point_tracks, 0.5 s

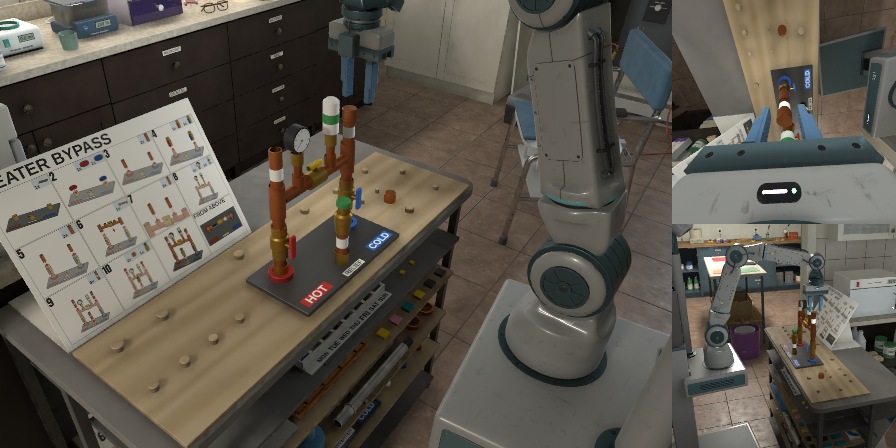R 41 -241 1016, -2 82 58, 78 38 -50, 39. Base. Camera 696, 2 -82 -58
0: (360.7, 24.4, 0.947)
1: (344.8, 87.3, 1.031)
2: (370.3, 95.6, 1.001)
base: (0.000, 0.000, 0.000)

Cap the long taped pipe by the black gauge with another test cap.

0: (376.4, 60.2, 1.023)
1: (361.2, 115.7, 1.109)
2: (383.8, 125.0, 1.076)
